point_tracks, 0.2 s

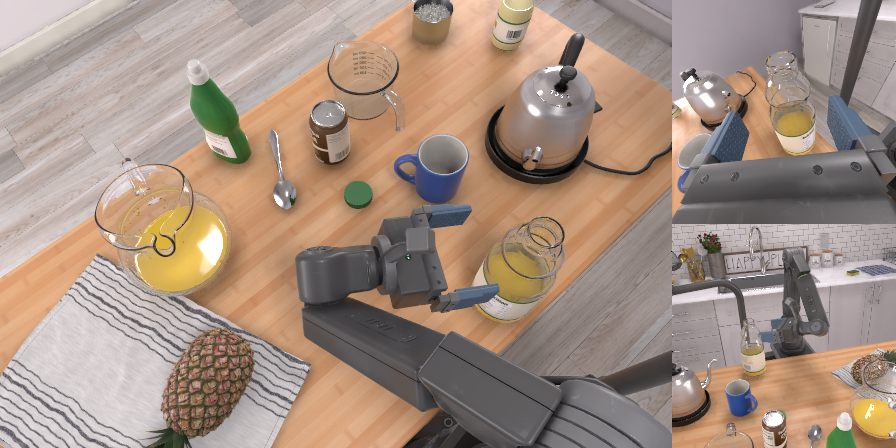R 162 35 597, 98 -11 17, 18 88 -44, 94. Camera 762, -7 -45 -89
0: (373.3, 265.1, 0.576)
1: (455.4, 211.5, 0.622)
2: (483.9, 296.7, 0.572)

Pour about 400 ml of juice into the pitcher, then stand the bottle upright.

done
